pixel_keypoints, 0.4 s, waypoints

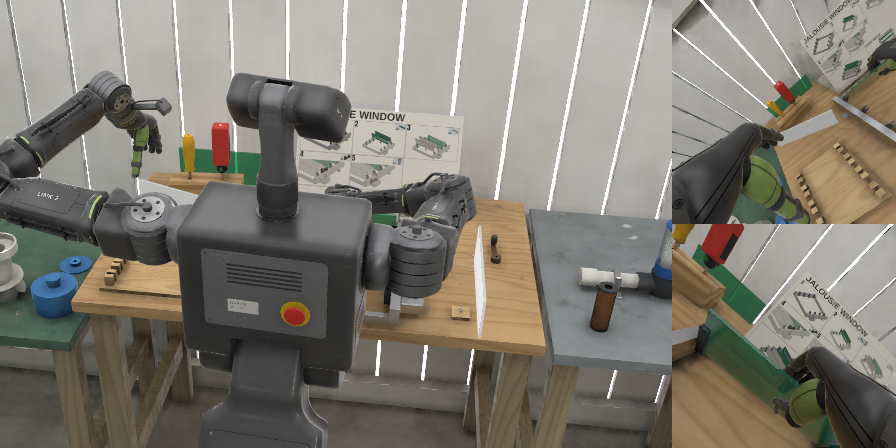R -5 -11 2052, 1 59 81, 0 -81 59, 14, tips 15 32 124, 20 61 125, 4 61 125, -12 61 122, -28 63 109. L -407 -137 1799, -3 86 52, -19 50 -84, 96, tips 15 12 123, 21 -106 124, 4 -106 125, -13 -107 122, -28 -104 102. Base. Camera 1134, 3 -85 -52

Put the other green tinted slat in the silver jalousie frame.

R495412467496471467496450471t500495501i501506501m500506501r500506500l501506500 L306326500 B500500500
